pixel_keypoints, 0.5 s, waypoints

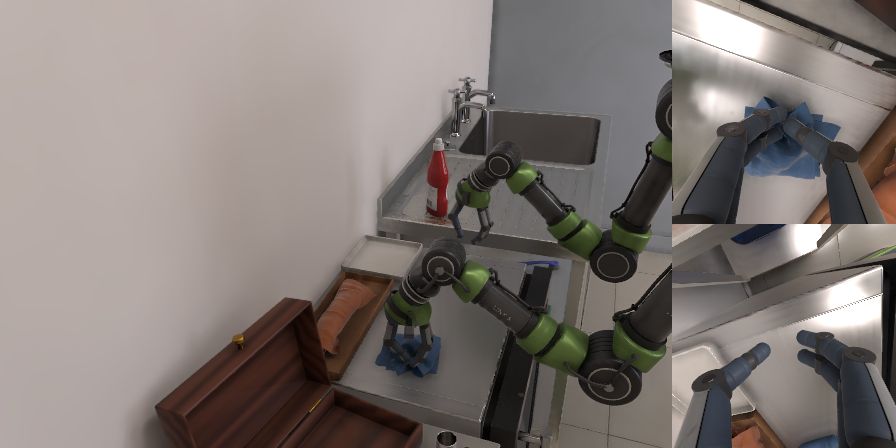R 348 29 1611, 1 90 44, 79 26 -56, 28, tips 0 -24 146, 12 22 146, -12 22 146. L 151 268 1248, 9 89 45, -98 1 19, 0, tips 0 8 145, 12 -6 148, -12 -7 146. Base. Camera 856, -5 -89 -46

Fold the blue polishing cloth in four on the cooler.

R635452500t500500500i500500500m500501500 L560621515558692515568693515t500490496i500511495m500508497 B500500500
